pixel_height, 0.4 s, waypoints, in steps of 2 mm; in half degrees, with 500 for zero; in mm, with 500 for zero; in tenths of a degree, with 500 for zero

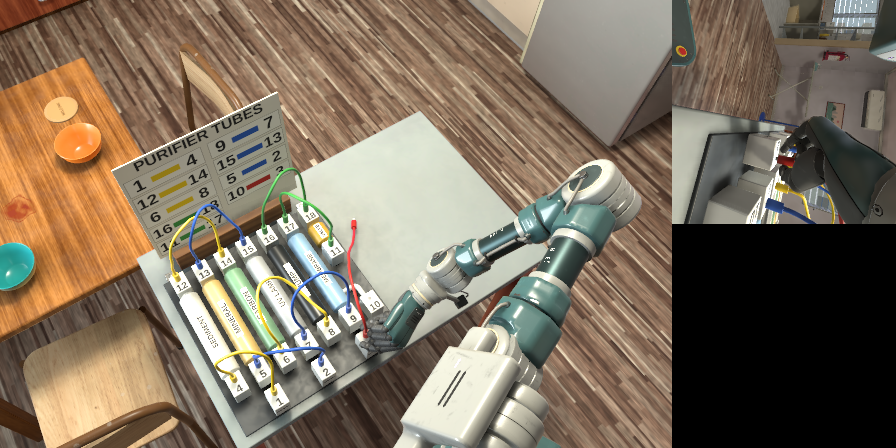R 59 1227 446, -80 59 9, -14 -3 -99, 6, tips 5 36 122, 15 69 126, 7 45 64, -10 42 57, -22 41 52. Base. Camera 2092, 0 87 50, 100 1 0

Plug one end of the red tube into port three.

R367329444500500500507t510491502i500498499m500498508r500498506l501498505
